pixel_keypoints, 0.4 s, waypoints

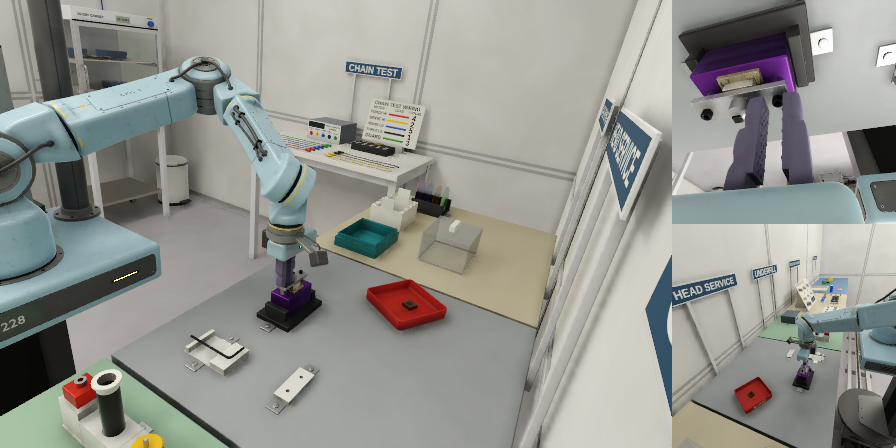R -102 105 763, -10 91 39, -52 28 -80, 12. Camera 498, 10 -91 -39

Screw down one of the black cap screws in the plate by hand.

R451490494449570497444582492
